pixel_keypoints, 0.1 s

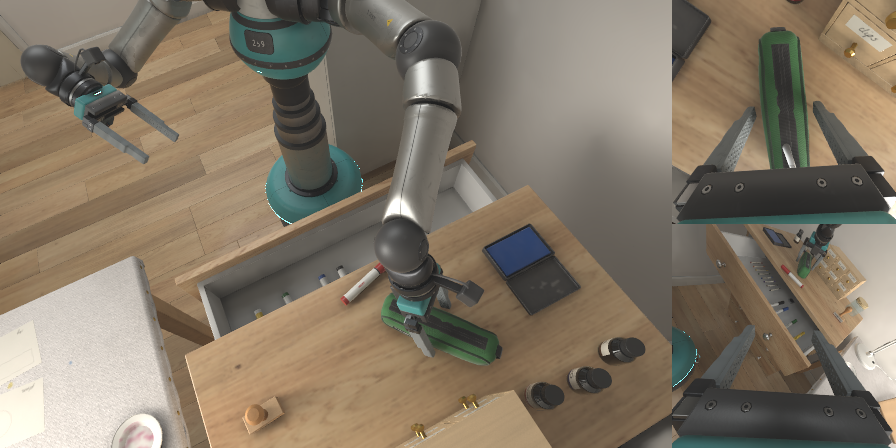R -337 -148 717, 79 58 17, -29 60 -75, 80. L 172 173 647, 38 64 67, -43 76 -48, 80. Camera 858, -8 -45 -89

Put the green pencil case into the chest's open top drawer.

R265321500 L584599507591694506609615506
